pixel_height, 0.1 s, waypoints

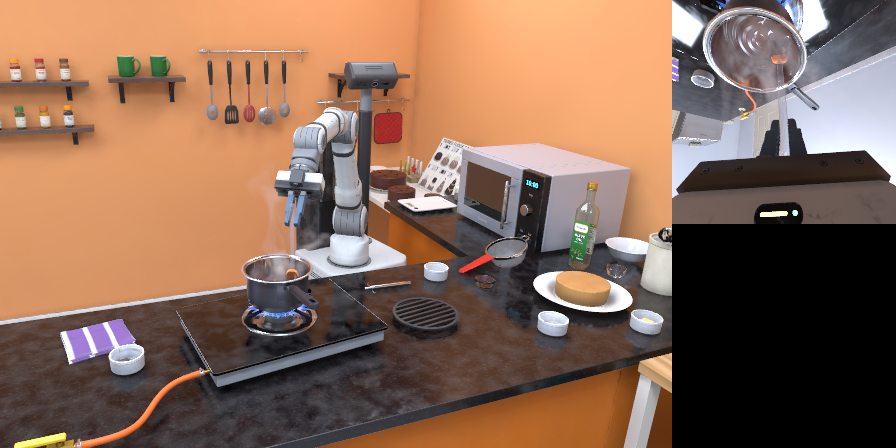R -94 425 1239, -15 71 -69, 98 0 -20, 11. Base. Camera 740, 1 33 94, 100 -2 0

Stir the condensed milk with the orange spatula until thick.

R285213316500499499489 B500500500
